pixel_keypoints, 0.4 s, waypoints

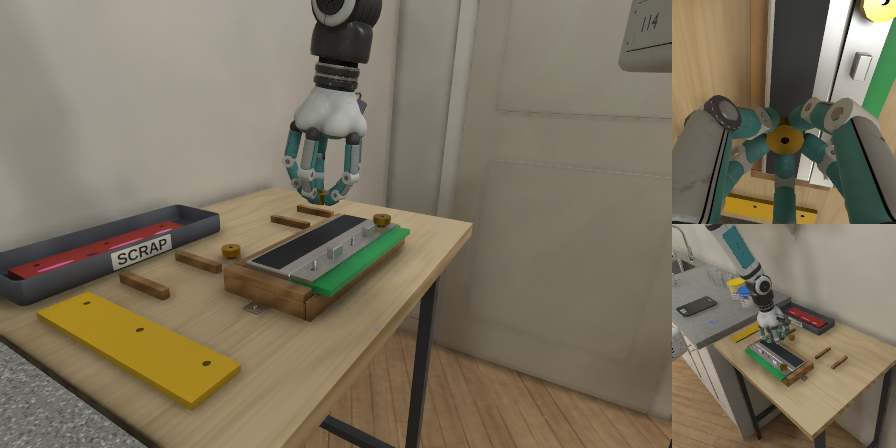R -24 -48 588, -15 91 38, 17 41 -90, 23, tips 0 -20 145, 19 -6 146, 12 17 145, -10 16 145, -17 -6 145. Base. Camera 258, 3 -95 -32

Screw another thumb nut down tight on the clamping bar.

R519336468508462442522469473t500511494i484505491m492486491r508488492l515506491
